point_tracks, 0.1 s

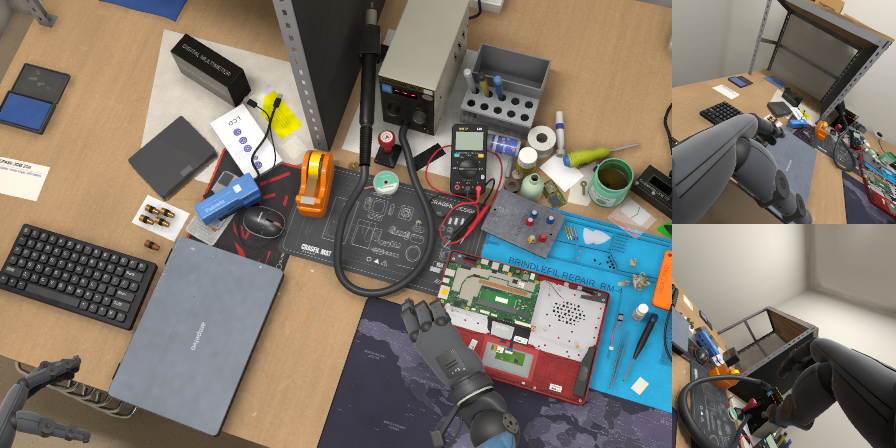R 140 142 1407, -9 -54 84, -58 -65 -49, 25, tips 17 17 124, 26 73 125, 6 44 75, -13 40 67. L -394 266 1339, 89 -1 47, 29 80 -53, 96, tips 17 13 122, 29 -106 124, 6 -107 125, -18 -107 121. Camera 1561, -10 -36 -93
0: (437.1, 362.9, 1.307)
1: (430.3, 320.5, 1.418)
2: (415.2, 303.6, 1.396)
3: (0.017, 0.017, 0.124)
4: (0.026, 0.073, 0.125)
5: (0.006, 0.044, 0.075)
6: (-0.013, 0.040, 0.067)
10: (-9.4, 407.7, 1.283)
11: (80.3, 434.3, 1.308)
12: (70.1, 365.0, 1.369)
13: (0.017, 0.013, 0.122)
14: (0.029, -0.106, 0.124)
15: (0.006, -0.107, 0.125)
16: (-0.018, -0.107, 0.121)

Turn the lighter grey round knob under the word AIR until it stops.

0: (427.0, 356.4, 1.329)
1: (430.1, 304.3, 1.428)
2: (411.7, 294.4, 1.414)
3: (0.017, 0.018, 0.124)
4: (0.026, 0.072, 0.125)
5: (0.006, 0.043, 0.075)
6: (-0.013, 0.041, 0.067)
10: (-10.0, 405.1, 1.285)
11: (79.7, 431.7, 1.310)
12: (69.4, 362.5, 1.371)
